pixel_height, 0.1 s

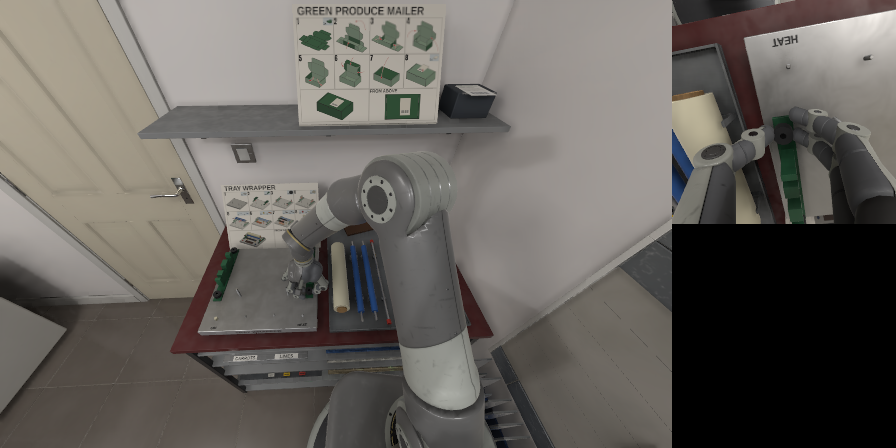R -101 747 430, 0 100 0, -99 0 17, 22, tips 0 -25 175, 30 15 176, 0 21 178, -30 106 171. Base. Camera 816, 0 69 72, 100 0 0

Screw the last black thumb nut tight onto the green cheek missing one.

R307288070500534500485t500504499i500503501m500496499r500497501 B500500500
